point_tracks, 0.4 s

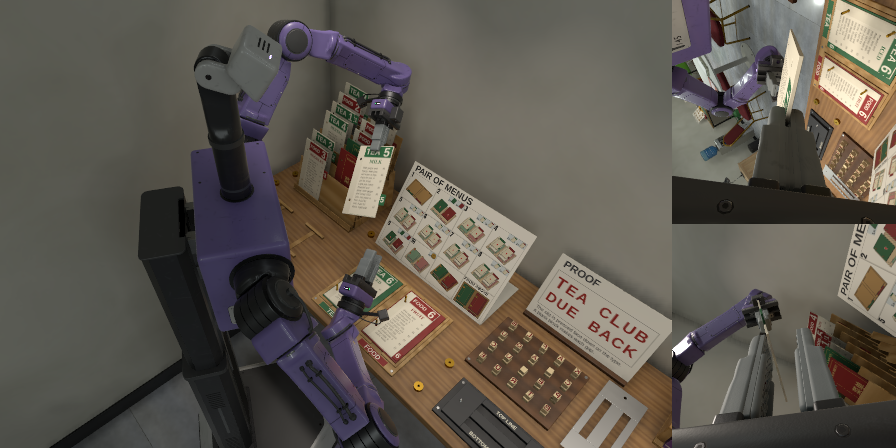R 95 84 1232, 41 -88 25, 50 45 74, 22. L 112 -209 1316, -27 95 -14, 59 28 76, 2. Base. Camera 1177, 0 -70 -72
0: (353.4, 298.7, 1.202)
1: (368.3, 252.6, 1.217)
2: (375.5, 259.0, 1.248)
10: (387.1, 106.4, 1.332)
11: (377.9, 148.2, 1.324)
12: (373.7, 145.0, 1.307)
base: (0.000, 0.000, 0.000)

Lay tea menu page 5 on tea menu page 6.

0: (357.7, 275.0, 1.211)
1: (365.0, 227.4, 1.219)
2: (373.5, 232.4, 1.251)
10: (388.1, 107.6, 1.330)
11: (379.8, 148.8, 1.314)
12: (376.0, 145.7, 1.298)
